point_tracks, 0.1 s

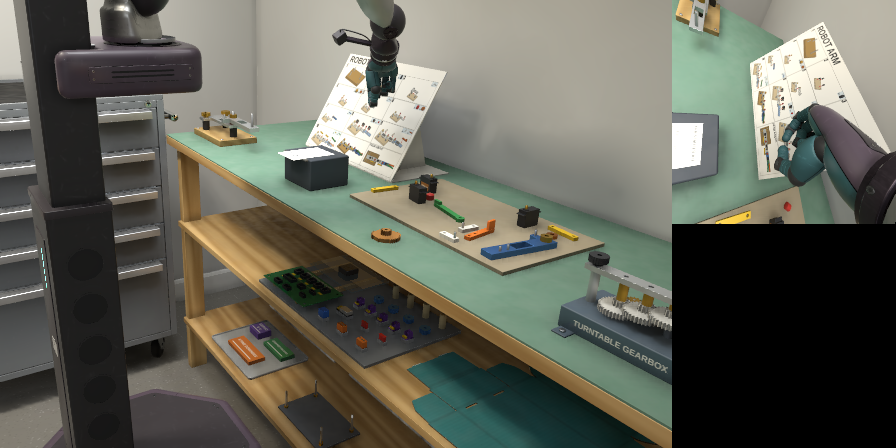R 88 -280 1505, -4 93 36, 0 -36 93, 0, tips 17 35 107, 19 57 108, 7 43 72, -10 40 64, -21 39 58. Base. Camera 1301, 4 -93 -36
0: (374.2, 56.1, 1.462)
1: (371.5, 107.9, 1.496)
2: (371.1, 106.3, 1.515)
3: (0.017, 0.035, 0.107)
4: (0.019, 0.057, 0.108)
5: (0.007, 0.043, 0.072)
6: (-0.010, 0.040, 0.064)
7: (-0.021, 0.039, 0.058)
base: (0.000, 0.000, 0.000)

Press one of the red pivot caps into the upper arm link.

0: (385.2, 57.5, 1.443)
1: (381.0, 110.4, 1.470)
2: (382.8, 107.8, 1.502)
3: (0.017, 0.026, 0.106)
4: (0.017, 0.068, 0.108)
5: (0.007, 0.043, 0.074)
6: (-0.010, 0.040, 0.065)
7: (-0.021, 0.039, 0.059)
